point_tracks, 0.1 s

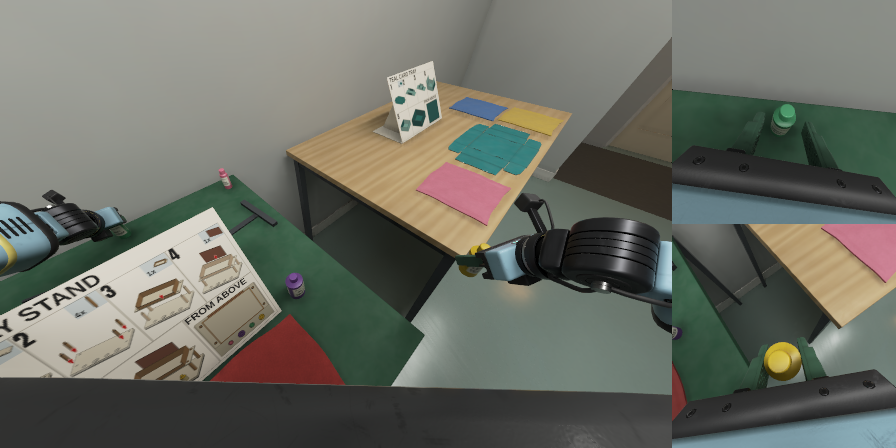R 283 69 469, -20 15 97, 94 -26 23, 37. L -677 0 669, -46 0 89, 79 -46 41, 52. Base. Camera 1371, 0 -67 -74
0: (529.6, 255.0, 0.353)
1: (459.1, 259.9, 0.463)
2: (480.9, 251.7, 0.476)
10: (87.6, 223.1, 0.563)
11: (122.8, 217.6, 0.684)
12: (93.7, 228.7, 0.655)
base: (0.000, 0.000, 0.000)

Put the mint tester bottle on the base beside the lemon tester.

0: (529.8, 255.1, 0.353)
1: (462.3, 258.8, 0.464)
2: (478.1, 252.8, 0.474)
10: (88.2, 222.8, 0.565)
11: (123.2, 217.4, 0.686)
12: (94.2, 228.4, 0.657)
